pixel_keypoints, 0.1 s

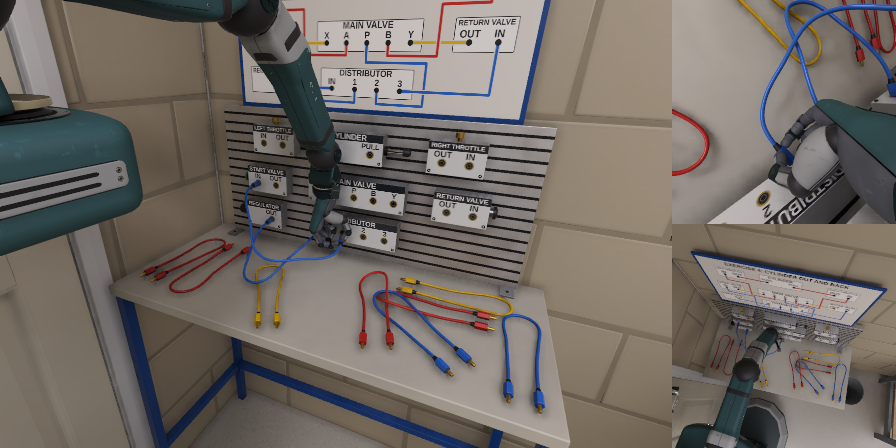R 16 49 915, 64 68 36, -76 51 39, 2, tips 17 34 107, 18 57 108, 7 45 62. Camera 466, 2 -92 -39

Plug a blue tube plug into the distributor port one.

R475477505509524507504529503t501510494i502491495m500500500
